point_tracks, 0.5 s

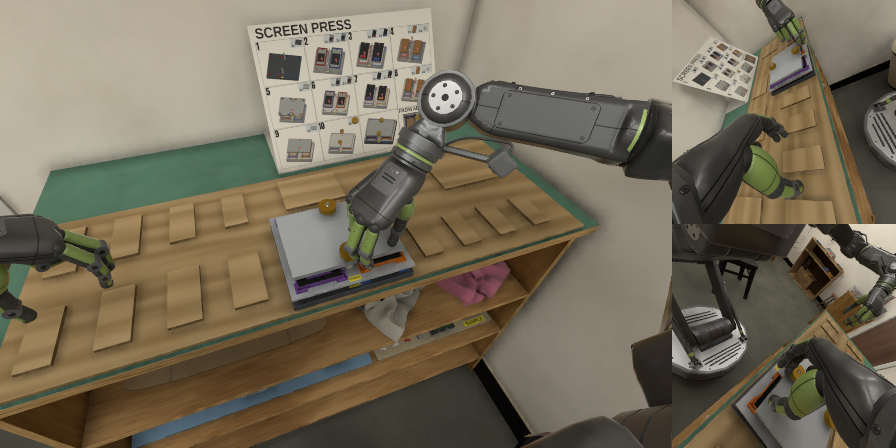R 65 38 501, -1 69 72, -78 45 -44, 40, tips 15 18 124, 24 75 125, 6 70 124, -10 40 66, -21 40 59. L -339 87 413, 0 70 72, -77 46 -45, 70, tips 15 -5 125, 24 -89 125, 6 -90 125, -10 -40 66, -22 -39 59. Base. Head -19 46. Camera 465, 0 -70 -72
0: (387.8, 187.2, 0.415)
1: (391.8, 238.8, 0.515)
2: (363.3, 257.8, 0.488)
3: (0.015, 0.018, 0.124)
4: (0.024, 0.075, 0.125)
5: (0.006, 0.070, 0.124)
6: (-0.010, 0.040, 0.066)
7: (-0.021, 0.040, 0.059)
10: (-6.2, 226.7, 0.327)
11: (22.1, 313.4, 0.393)
12: (103.5, 273.9, 0.433)
13: (0.015, -0.005, 0.125)
14: (0.024, -0.089, 0.125)
15: (0.006, -0.090, 0.125)
16: (-0.010, -0.040, 0.066)
17: (-0.022, -0.039, 0.059)
base: (0.000, 0.000, 0.000)
head: (-0.330, 0.801)

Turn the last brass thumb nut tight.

0: (356.3, 180.6, 0.427)
1: (368.1, 231.3, 0.528)
2: (336.1, 251.7, 0.499)
3: (0.015, 0.017, 0.124)
4: (0.023, 0.076, 0.125)
5: (0.007, 0.081, 0.126)
10: (-6.3, 226.6, 0.329)
11: (22.0, 313.2, 0.395)
12: (103.1, 273.8, 0.435)
13: (0.015, -0.005, 0.124)
15: (0.007, -0.090, 0.125)
16: (-0.010, -0.040, 0.065)
17: (-0.021, -0.039, 0.059)
base: (0.000, 0.000, 0.001)
